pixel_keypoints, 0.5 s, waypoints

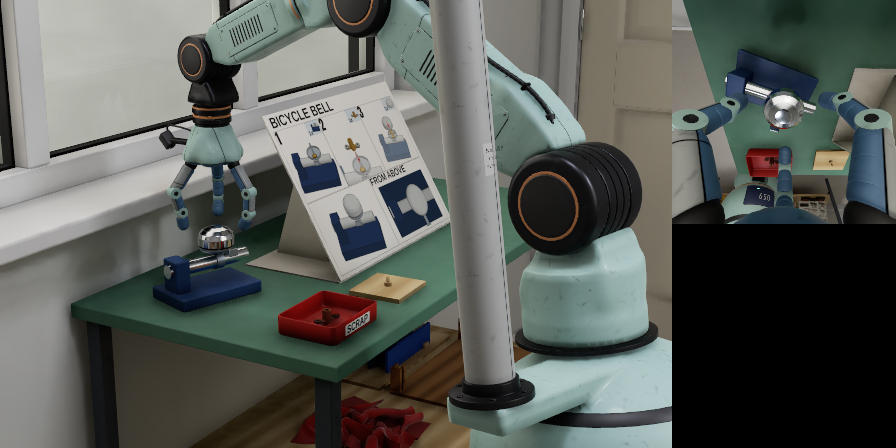R -190 -12 1766, 0 96 28, 87 -14 48, 89, tips 0 -53 146, 46 25 147, -44 27 147. Camera 612, -1 -96 -28

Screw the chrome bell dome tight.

R400323467358440470424425482t500495500i505504500m494502500
